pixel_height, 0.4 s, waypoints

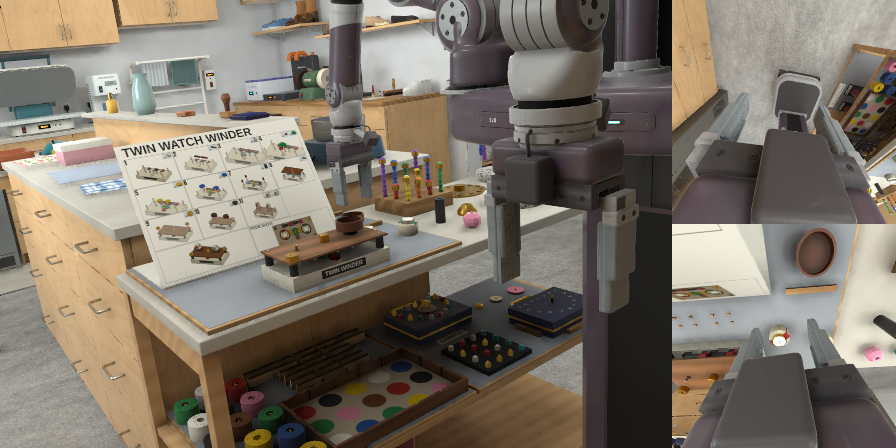R 9 297 1307, 0 100 0, 75 0 66, 64. L 171 205 498, 0 100 0, -60 0 80, 94. Base. Camera 401, -3 26 96, 99 10 0

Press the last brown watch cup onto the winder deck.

R351202065501501500500 L555278196 B500500500
